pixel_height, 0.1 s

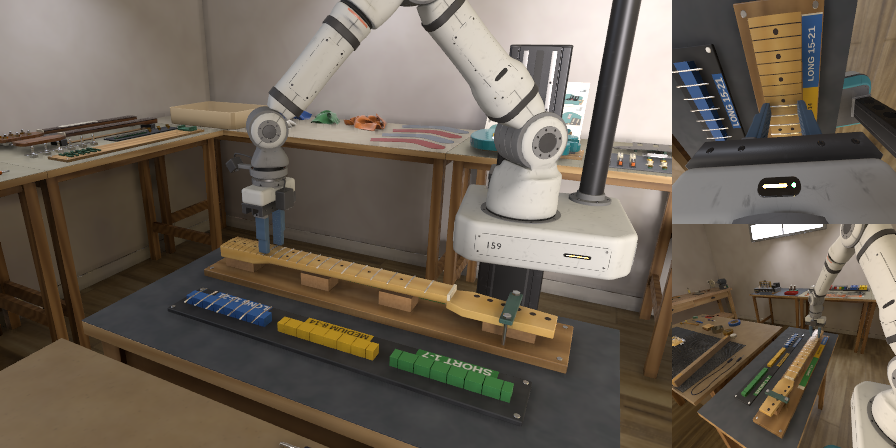R -126 376 906, -1 100 0, 47 0 88, 38. Base. Camera 456, 0 35 94, 100 0 0

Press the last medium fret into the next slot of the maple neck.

R271243075 B500500500
